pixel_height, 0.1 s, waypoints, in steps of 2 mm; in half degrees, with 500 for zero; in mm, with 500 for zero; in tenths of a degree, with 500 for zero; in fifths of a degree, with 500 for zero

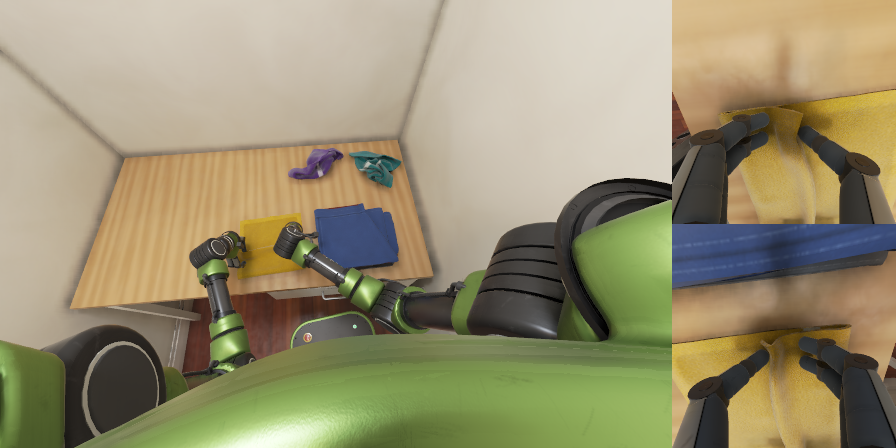R -144 886 332, 0 100 0, 12 0 -99, 32, tips 0 -25 145, 12 24 147, -12 24 146. L -356 887 297, 0 100 0, 9 0 100, 32, tips 0 25 145, 12 -24 147, -12 -24 146. Base. Head -12 64. Camera 1742, 0 90 44, 100 0 0

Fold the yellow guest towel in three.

R297245429500500500501t500500500i500501500m500500500 L241254430501500500501t500500500i500500500m500499500 B499500500 E503500
